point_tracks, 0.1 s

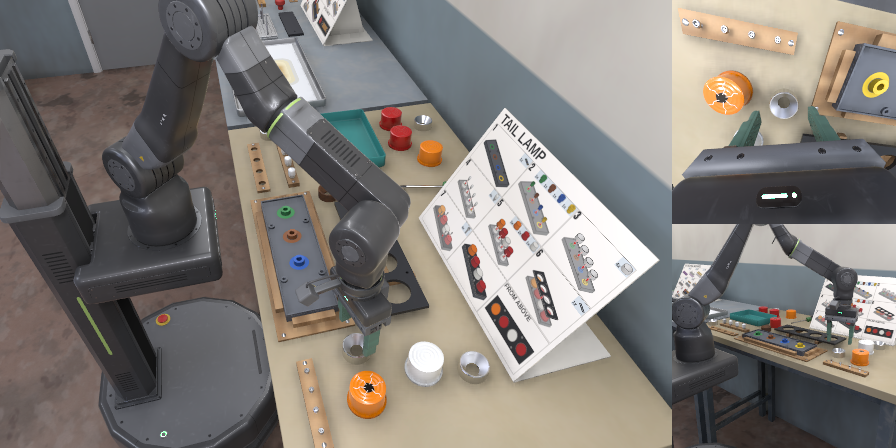R 36 181 821, -1 72 69, -49 -60 63, 68. Base. Camera 760, 0 -73 -69
0: (359.1, 285.1, 0.738)
1: (370.2, 350.5, 0.793)
2: (343.4, 311.7, 0.848)
base: (0.000, 0.000, 0.000)

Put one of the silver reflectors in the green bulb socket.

0: (358.7, 286.9, 0.742)
1: (369.8, 351.9, 0.797)
2: (343.2, 313.3, 0.852)
